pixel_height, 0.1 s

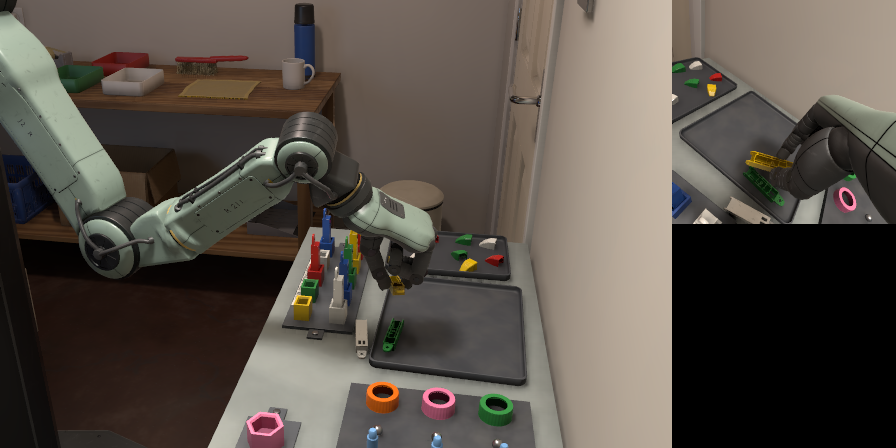R 91 509 904, 1 98 19, 100 -1 0, 3, tips 20 39 148, 21 71 150, 9 53 78, -13 50 71. Base. Camera 617, 0 42 91, 100 -1 0

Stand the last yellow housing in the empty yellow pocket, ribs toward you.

R375258132476473498497t502515495i502486495m500500498r500501498 B500500500
